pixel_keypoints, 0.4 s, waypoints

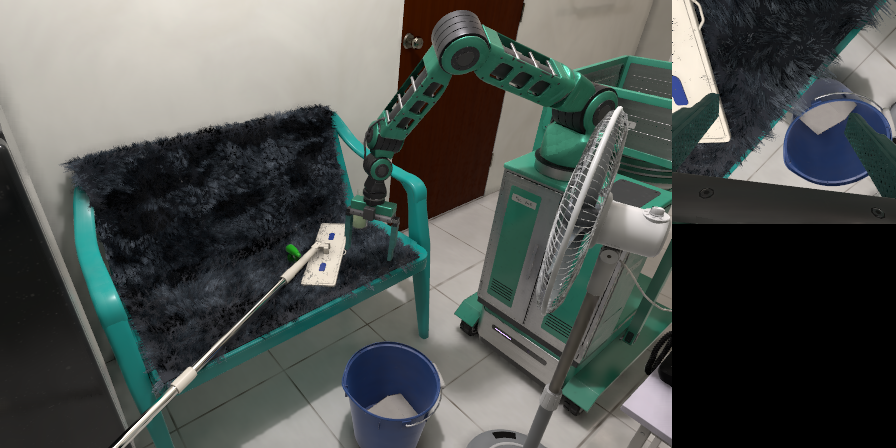R 102 82 1374, -6 90 44, 91 23 -34, 128. Camera 1331, 0 -85 -53

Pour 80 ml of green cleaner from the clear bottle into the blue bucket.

R515463551492507546535518559
